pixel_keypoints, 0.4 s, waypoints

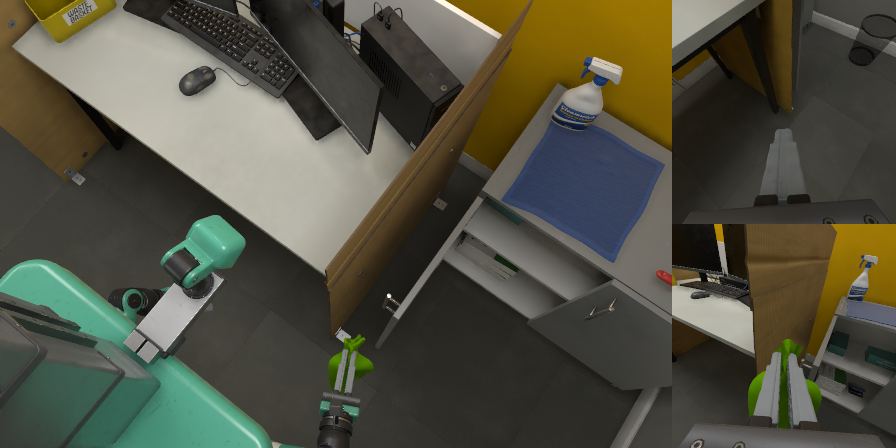R 29 295 1350, 18 -78 60, 98 18 -6, 8. L -338 219 1593, 61 17 77, 12 95 -30, 0. Base. Camera 2313, 0 -30 -95

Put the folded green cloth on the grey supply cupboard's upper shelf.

R503772500507695500516697500 L334619500372628500371617500 B529387499
